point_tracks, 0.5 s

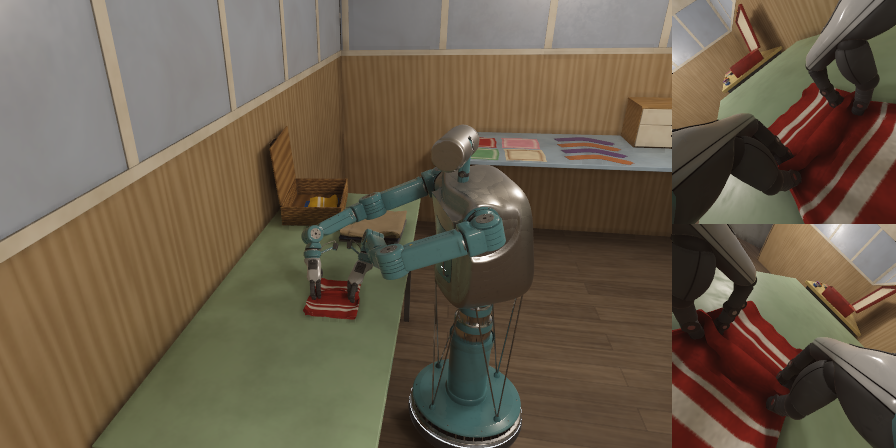R -68 262 1839, 7 91 42, -8 42 -90, 13, tips 15 27 125, 21 51 126, 4 59 125. L 59 266 1823, -13 88 45, 35 -39 85, 13, tips 15 -29 125, 21 -51 126, 4 -63 125. Base. Camera 1040, -3 -90 -43
0: (313.8, 265.4, 1.790)
1: (317.3, 291.2, 1.854)
2: (316.3, 296.0, 1.825)
3: (0.015, 0.027, 0.125)
4: (0.021, 0.051, 0.126)
5: (0.004, 0.059, 0.125)
10: (355.8, 267.9, 1.768)
11: (352.5, 293.0, 1.837)
12: (349.6, 297.6, 1.809)
13: (0.015, -0.029, 0.125)
14: (0.021, -0.051, 0.126)
15: (0.004, -0.063, 0.125)
base: (0.000, 0.000, 0.000)

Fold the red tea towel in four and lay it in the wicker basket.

0: (313.7, 266.7, 1.793)
1: (317.1, 293.2, 1.852)
2: (316.5, 296.2, 1.834)
3: (0.015, 0.034, 0.124)
4: (0.021, 0.050, 0.125)
5: (0.004, 0.055, 0.125)
10: (355.9, 269.0, 1.770)
11: (352.2, 295.0, 1.834)
12: (350.4, 297.8, 1.817)
13: (0.016, -0.037, 0.124)
14: (0.021, -0.047, 0.125)
15: (0.004, -0.057, 0.125)
